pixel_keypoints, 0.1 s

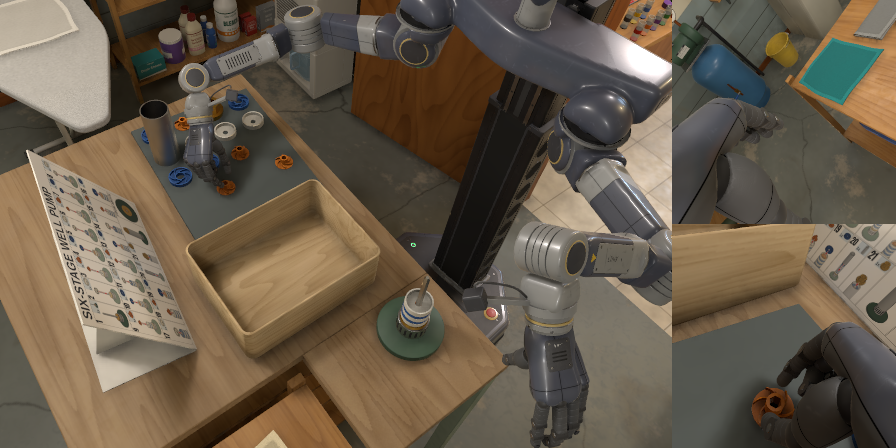R -271 -113 1390, 36 64 68, -30 77 -57, 17, tips 15 23 124, 15 67 125, 7 43 74, -10 40 66, -21 39 59. L 266 247 817, -4 58 82, -21 -80 56, 96, tips 15 12 123, 21 -106 124, 4 -106 125, -13 -107 122, -28 -104 102. Base. Camera 1126, 5 -58 -81

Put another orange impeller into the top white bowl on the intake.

R362379507390427505385440508t500506500i500497499m500500499r500500499l501500500 L715710500
